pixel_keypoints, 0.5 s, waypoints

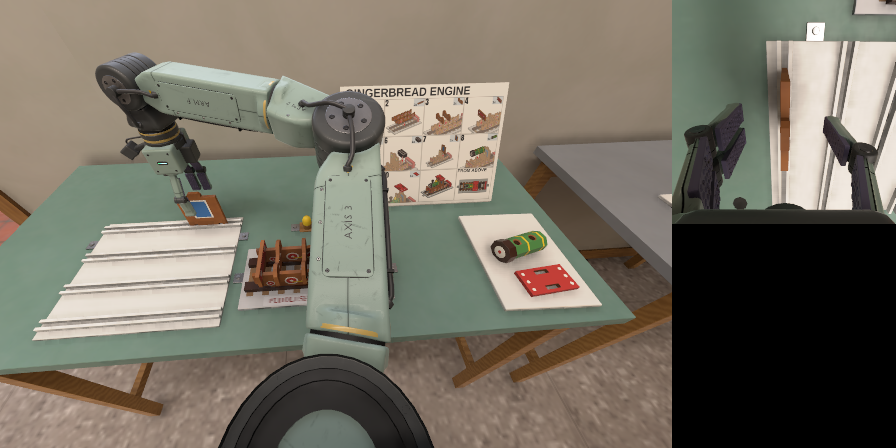R -324 -63 598, 0 67 74, 8 74 -67, 78. Base. Head -5 48. Camera 501, 0 -67 -74

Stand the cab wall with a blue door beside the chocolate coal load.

R335392502362450474357469533 B500500500
